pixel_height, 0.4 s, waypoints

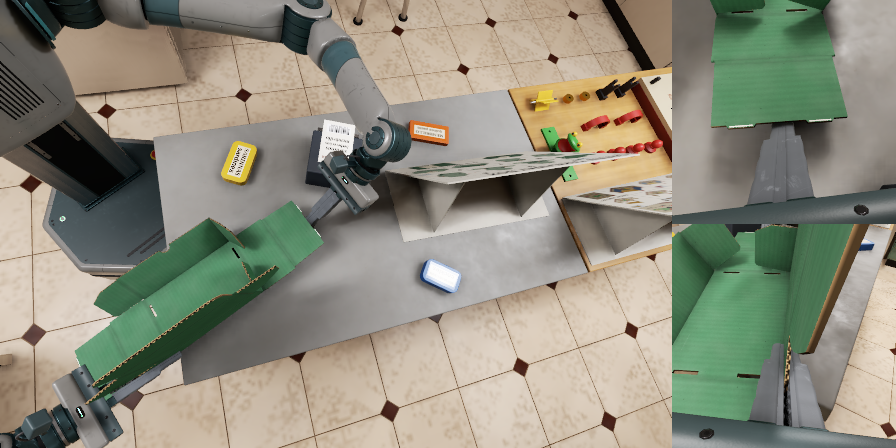R -214 726 -52, 72 44 54, 60 1 -80, 2. L 44 733 230, -49 79 -38, -61 0 79, 0. Base. Camera 769, 13 95 29, 99 -14 0

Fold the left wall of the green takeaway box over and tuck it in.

R175352034493500509498 L286211073490498491554 B500500500
